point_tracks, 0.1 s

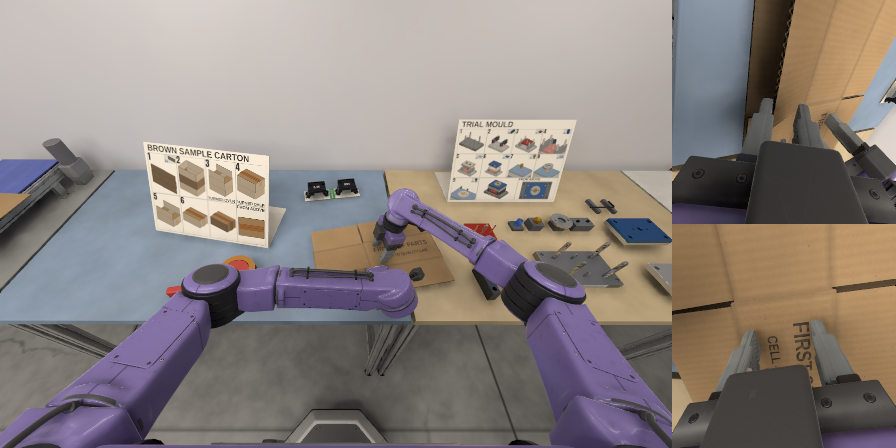R 142 88 813, -17 68 71, -24 -73 64, 56. L 96 164 704, -9 14 99, -18 -98 12, 25. Base. Head 0 49. Camera 694, 0 -66 -75
0: (391.8, 225.2, 0.727)
1: (383.6, 260.1, 0.789)
2: (375.3, 241.1, 0.837)
10: (381.3, 286.8, 0.585)
11: (368.1, 273.9, 0.706)
12: (371.3, 290.1, 0.701)
base: (0.000, 0.000, 0.000)
head: (0.001, 0.849)

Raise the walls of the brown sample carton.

0: (392.3, 228.3, 0.734)
1: (384.3, 262.8, 0.795)
2: (375.9, 243.6, 0.844)
10: (383.3, 292.7, 0.582)
11: (368.6, 269.1, 0.698)
12: (370.8, 284.3, 0.703)
base: (0.000, 0.000, 0.001)
